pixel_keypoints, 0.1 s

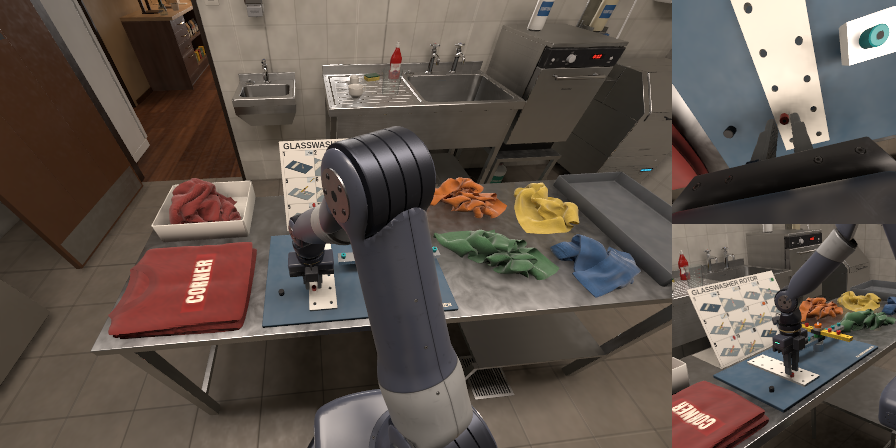R -62 166 764, 0 70 71, 100 -7 7, 22. Base. Head -6 45. Camera 706, 0 -71 -71

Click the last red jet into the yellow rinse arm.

R474552512469591511484590511 B500500500
